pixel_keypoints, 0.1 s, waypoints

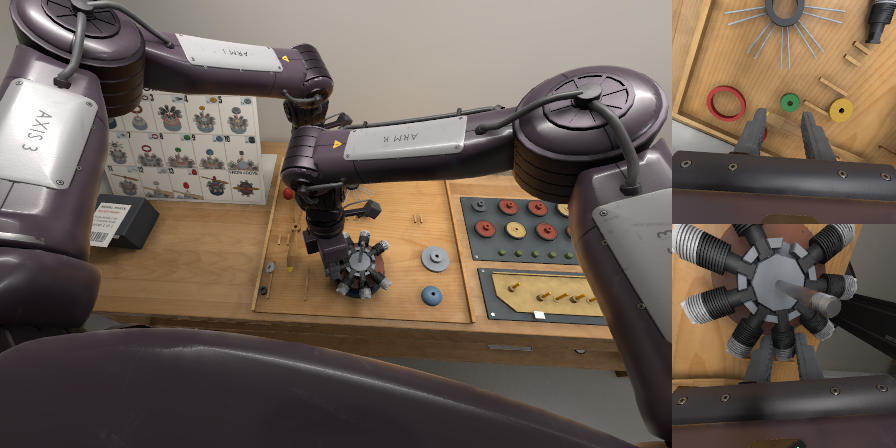R -8 93 614, 7 72 69, 28 64 -71, 23. L -57 -113 729, 0 53 85, 37 79 -49, 37. Base. Head 13 58. Camera 650, 0 -53 -85

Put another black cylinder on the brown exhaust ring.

R490504501493551505499578496 L472377500480444500473420500 B500500500 E497499
